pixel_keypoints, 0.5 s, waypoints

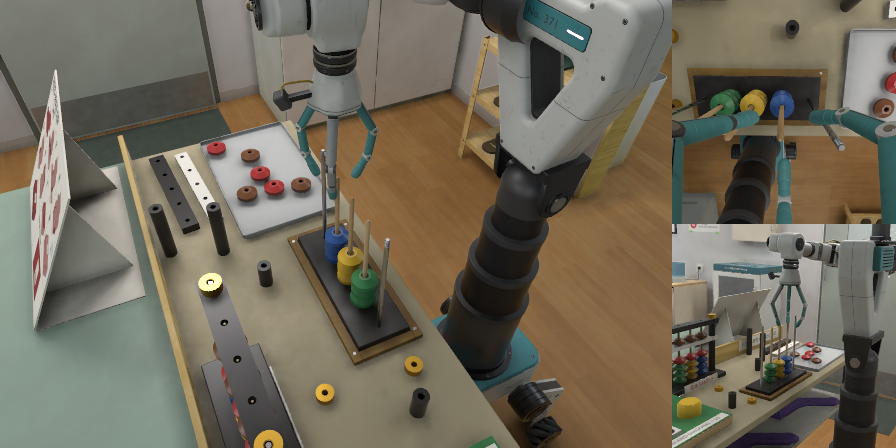R -2 -76 836, 0 70 71, 8 -71 70, 62, tips 0 -37 199, 32 19 199, -32 19 200. Base. Camera 765, 0 -70 -71

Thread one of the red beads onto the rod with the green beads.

R462268554465385548466342549t500500500i500500500m499500500 B500499500
